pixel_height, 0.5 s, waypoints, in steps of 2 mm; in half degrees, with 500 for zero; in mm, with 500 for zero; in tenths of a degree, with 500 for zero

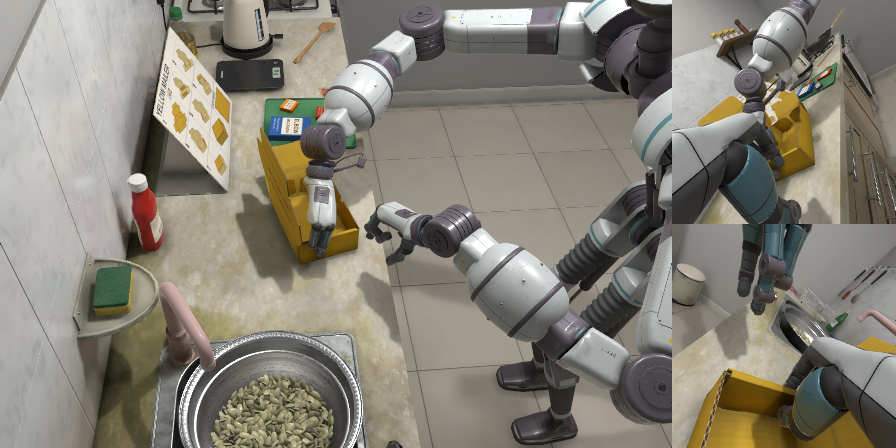R -26 1173 1085, -14 98 -14, -1 -14 -99, 0, tips 17 47 151, 25 69 153, 9 56 79. L 119 1097 1023, -30 95 12, 57 27 -77, 34, tips 22 -21 153, 21 -96 154, 9 -54 93. Base. Camera 2112, 1 71 70, 100 -1 0

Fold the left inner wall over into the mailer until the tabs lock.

R319248470500509500500t507525490i504476489m500500500 L379245507500500500501t499500500i500500500m499500501 B500500500
